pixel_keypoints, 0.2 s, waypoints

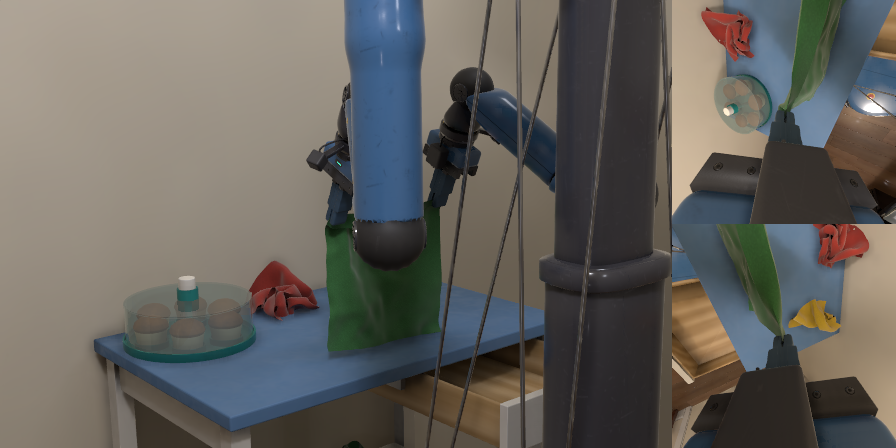R 187 -47 1815, -21 83 53, -56 -54 63, 2. L 1 -15 1676, -22 82 53, 56 55 -62, 2. Base. Camera 1401, -3 -98 -20

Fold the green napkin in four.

R609387514596475513590469511 L507407515496504512488491514
